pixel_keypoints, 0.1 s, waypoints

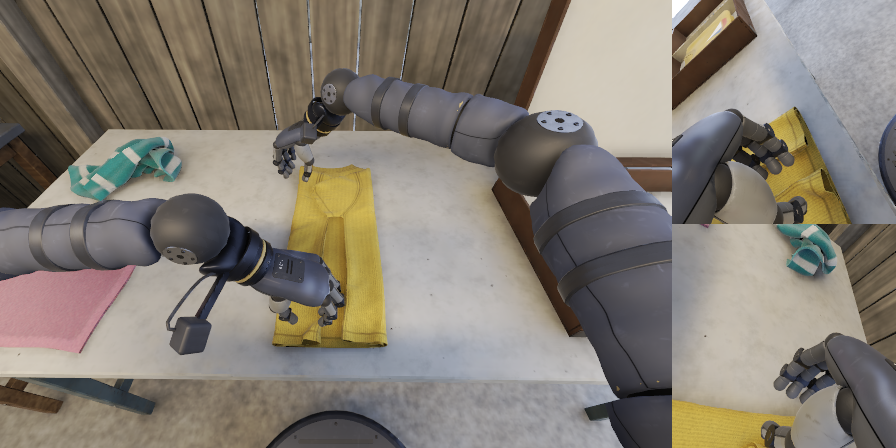R -92 -114 641, 0 66 75, -93 -27 24, 30, tips 15 24 124, 21 69 125, 4 70 125, -12 70 122, -28 72 109. L -43 142 429, 1 66 75, -100 3 -2, 30, tips 15 -24 124, 21 -69 125, 4 -70 125, -13 -70 121, -27 -72 109. Base. Head 0 49. Camera 483, 0 -66 -75

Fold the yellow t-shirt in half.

R465331452481415453460404465t500500500i500500500r500500500l500500500 L428551447426622457463618459t500501500i500500500m500500500r500500500l500500500 B500500500 E497499
